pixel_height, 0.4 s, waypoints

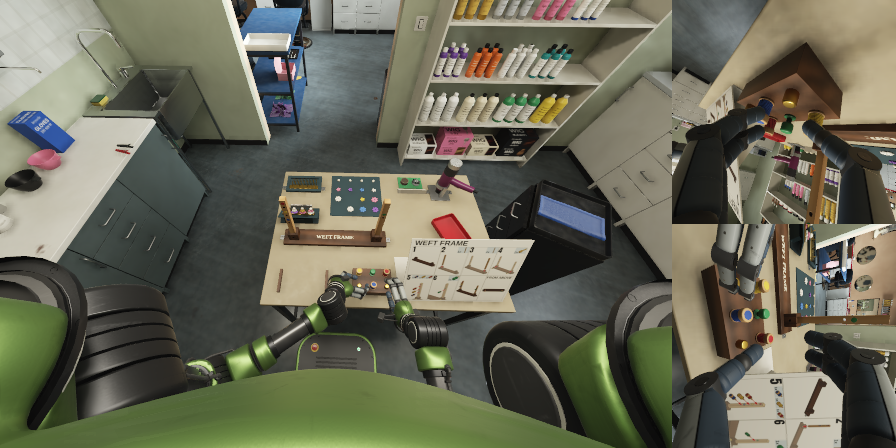R 186 780 208, -17 51 85, -2 -86 51, 45, tips 0 -32 146, 12 30 146, -12 30 146. L 91 863 252, 64 70 30, -60 22 76, 41, tips 0 29 145, 12 -29 147, -12 -29 147. Base. Camera 956, 0 86 51, 100 0 0

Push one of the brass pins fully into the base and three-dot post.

Rt500501500i500500500m500500500 L358283070500500500473t500486500i500515500m500515500
